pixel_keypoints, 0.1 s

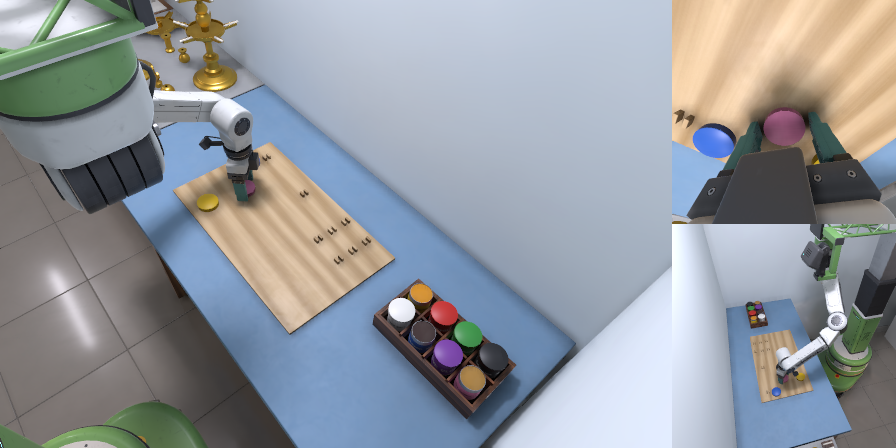R -246 -102 1244, -3 63 78, -7 77 -63, 68. Base. Camera 935, 3 -63 -78

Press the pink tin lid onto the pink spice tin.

R403393500411430494407455506
